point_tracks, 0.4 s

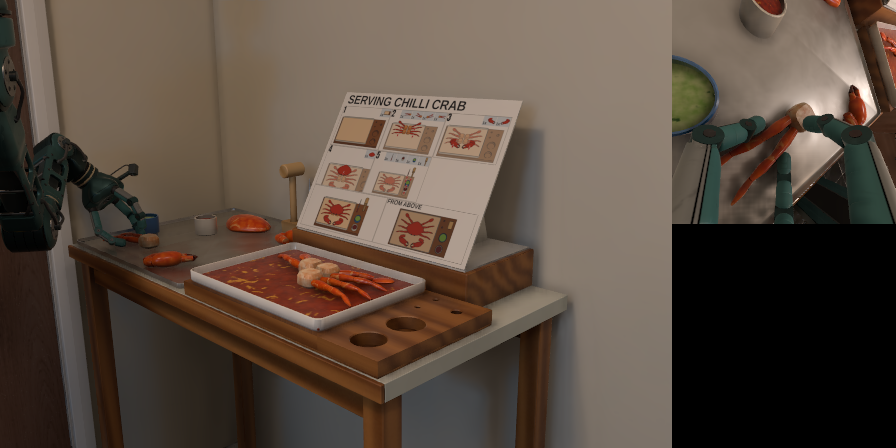R -456 17 1598, 64 76 -6, -12 3 -99, 52, tips 0 -34 153, 30 17 153, -30 17 153. Base. Camera 434, -2 -97 -25
0: (99.3, 190.1, 1.605)
1: (138.8, 230.0, 1.634)
2: (126.0, 231.2, 1.563)
3: (0.000, -0.034, 0.153)
4: (0.030, 0.017, 0.153)
5: (-0.030, 0.017, 0.153)
base: (0.000, 0.000, 0.000)

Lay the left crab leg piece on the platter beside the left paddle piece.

0: (99.3, 189.9, 1.605)
1: (136.8, 230.1, 1.622)
2: (128.1, 231.0, 1.574)
3: (0.000, -0.022, 0.153)
4: (0.019, 0.011, 0.153)
5: (-0.019, 0.011, 0.152)
